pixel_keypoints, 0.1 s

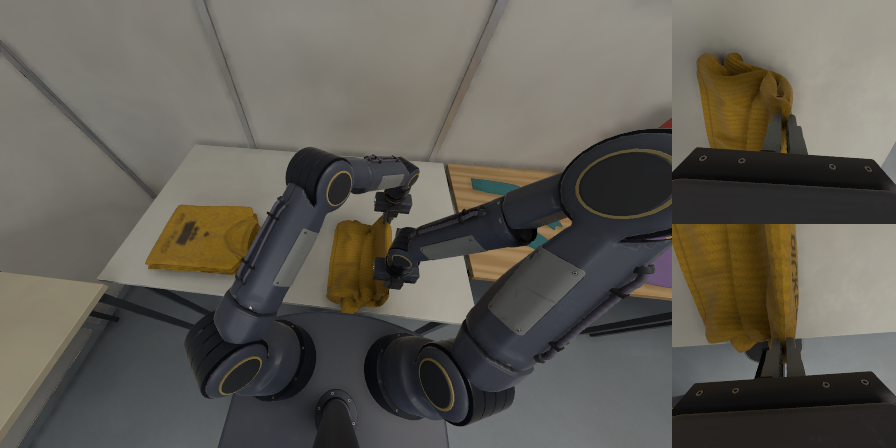R 154 175 667, 0 56 83, 99 9 -6, 6. L 180 -14 793, 0 56 83, 99 9 -6, 6. Base. Head 6 56. Camera 795, 0 -56 -83

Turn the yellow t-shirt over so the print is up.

R566569536554591531560592531 L562469530556500527552499526
